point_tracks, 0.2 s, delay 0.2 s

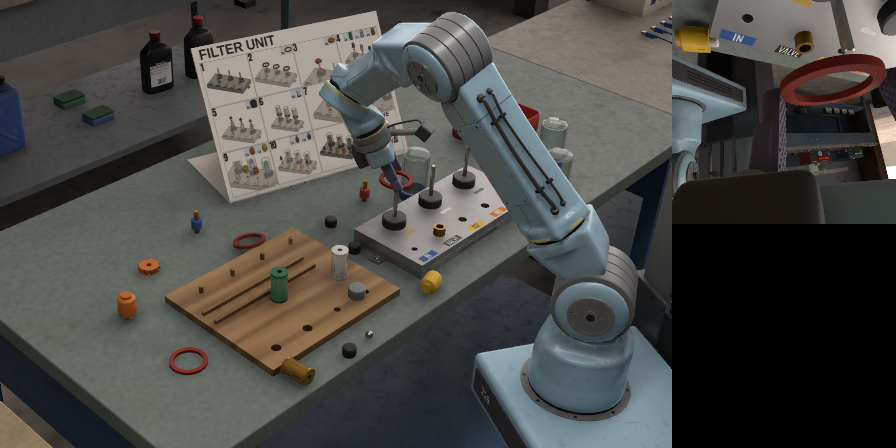R 104 -71 1808, 42 76 49, 3 -55 83, 58. Base. Camera 1918, 4 -84 -55
0: (366.8, 126.6, 1.749)
1: (395.5, 194.1, 1.776)
2: (394.6, 170.8, 1.840)
base: (0.000, 0.000, 0.000)

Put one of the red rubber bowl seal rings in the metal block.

0: (362.2, 134.7, 1.794)
1: (388.6, 201.2, 1.813)
2: (395.2, 181.4, 1.871)
